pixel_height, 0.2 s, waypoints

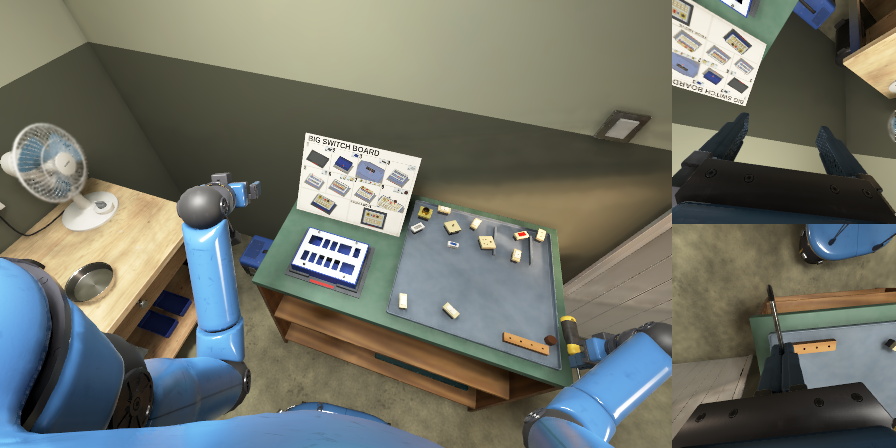R 611 820 172, -8 100 5, -97 -9 22, 5. L -242 535 502, -7 62 78, -100 0 -9, 94. Base. Camera 944, 0 80 60, 100 0 0

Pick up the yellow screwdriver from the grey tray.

R550352130504476507495 L235188410 B500500500
